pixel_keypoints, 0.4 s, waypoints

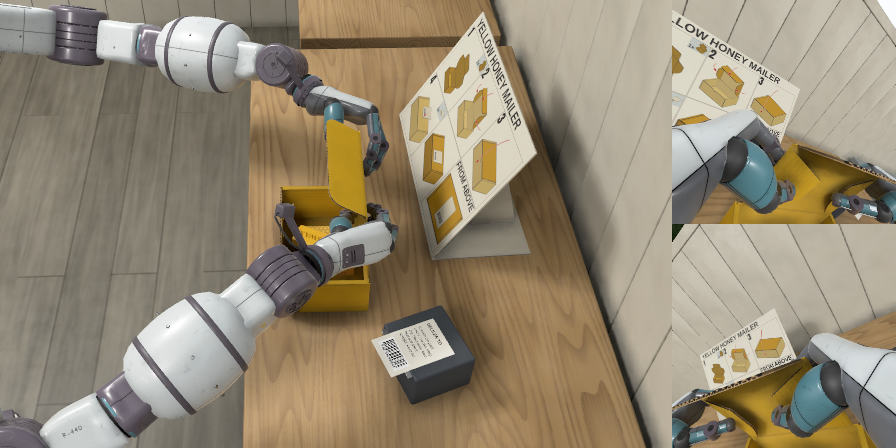R 49 -15 1408, 6 -38 92, 100 4 -5, 10, tips 22 39 154, 30 68 155, 6 70 155. L 43 -109 1494, 13 94 -30, -99 11 -8, 9, tips 21 -41 153, 30 -70 154, 6 -71 154. Base. Camera 1197, 2 -68 -74

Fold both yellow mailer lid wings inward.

R527565469513517471542520472t500491499i500514499m500514500 L511303514508393514533388515t500511499i500486499m500488499 B500500500
